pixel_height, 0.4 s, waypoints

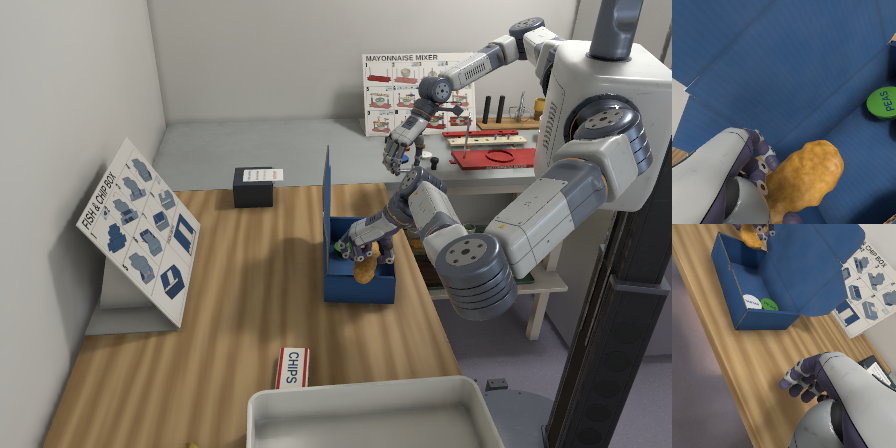R 203 670 1436, -1 100 0, -77 0 -64, 66, tips 15 6 124, 21 88 126, 4 88 126, -12 88 121, -28 90 109. L 72 698 1005, 0 100 0, 99 0 -15, 29, tips 16 -17 108, 16 -77 109, 6 -45 63, -10 -42 56, -22 -41 51. Base. Camera 797, 1 51 86, 100 -1 0

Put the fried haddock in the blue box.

R406165127500500500500t500500500i500501500m500501500r500500500l500501500 L352254069500507500485t499495500i501505499m500500500r500500500l500500500 B500500500
